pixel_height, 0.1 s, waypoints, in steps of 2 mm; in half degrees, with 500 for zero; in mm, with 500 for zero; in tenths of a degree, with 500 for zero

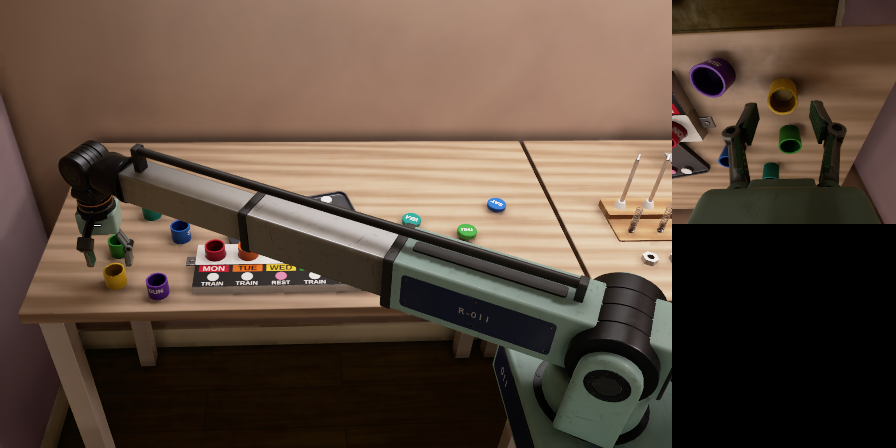R -424 923 984, 0 100 0, -100 0 -6, 62. Base. Camera 1842, 2 64 77, 100 -3 0

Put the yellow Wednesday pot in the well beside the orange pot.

R113269443500499500500 B501500500
